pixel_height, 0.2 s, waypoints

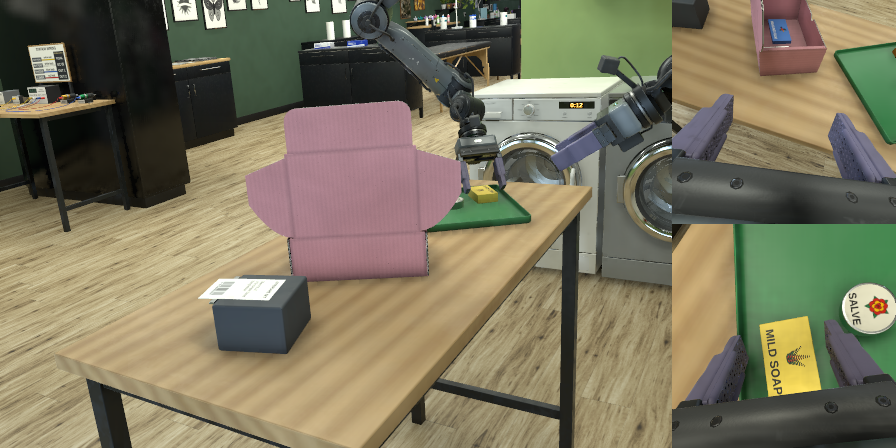R 322 420 1541, 6 79 -61, -100 0 -10, 76. L 357 253 1079, -79 54 28, 36 4 93, 94. Base. Camera 460, -3 30 95, 100 9 0

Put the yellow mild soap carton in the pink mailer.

R484190028500501500465 L563153207
